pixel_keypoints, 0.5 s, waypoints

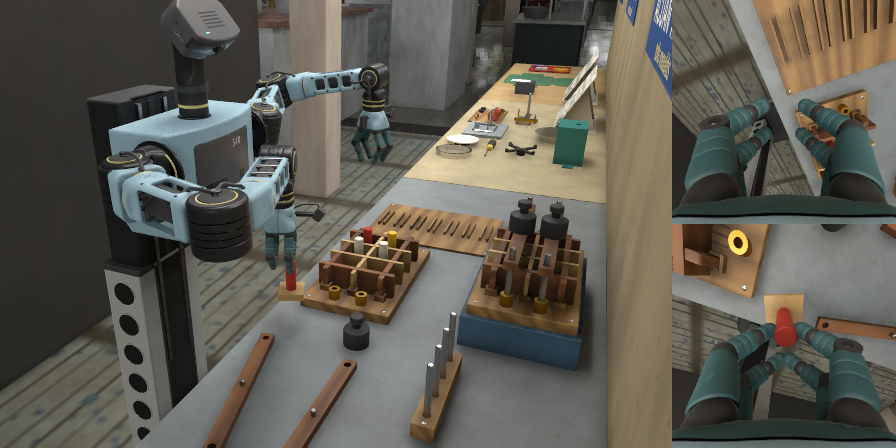R -112 82 1232, 0 92 40, -3 40 -92, 16, tips 18 -15 131, 19 17 131, -19 6 128, -19 -5 128. L 101 -187 1648, 0 92 40, 73 27 -63, 28, tips 18 22 131, 19 -22 131, -19 -22 131, -19 21 131. Base. Camera 693, 0 -92 -39

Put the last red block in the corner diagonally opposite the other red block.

R490419527491496519489501531t500525487i500462477m500474482r500525482 L536336500541402500528396500t500500500i500500500m500500500r500500500 B500500500
